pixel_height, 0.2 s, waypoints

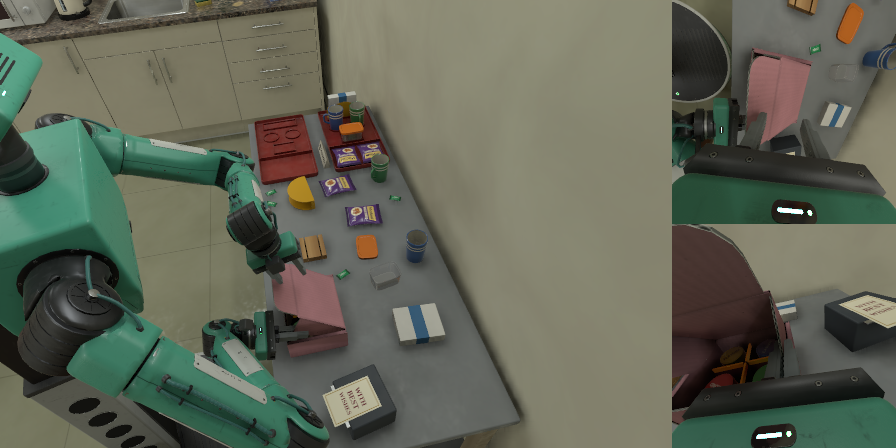R -132 952 519, 96 21 17, 16 4 -99, 2. L -150 803 592, 27 96 9, 94 -28 20, 50. Base. Camera 1045, -4 73 68, 100 5 0

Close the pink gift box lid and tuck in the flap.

R303331093500500500498 L288279222500501500500 B500500500
